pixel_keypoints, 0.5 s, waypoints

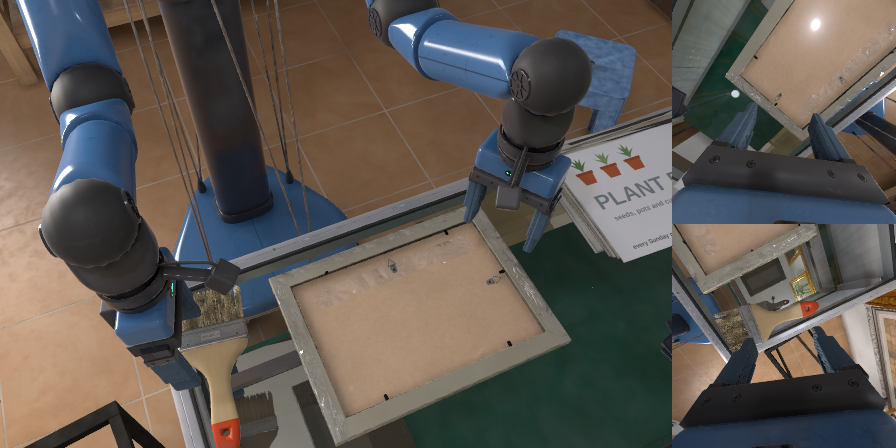R -171 137 664, 16 62 77, 15 76 -64, 78. L 212 0 746, 0 65 76, -81 -44 38, 73. Camera 772, 0 -55 -84

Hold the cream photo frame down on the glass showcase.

R361499627412580558409599635 L630368589604484533620490573
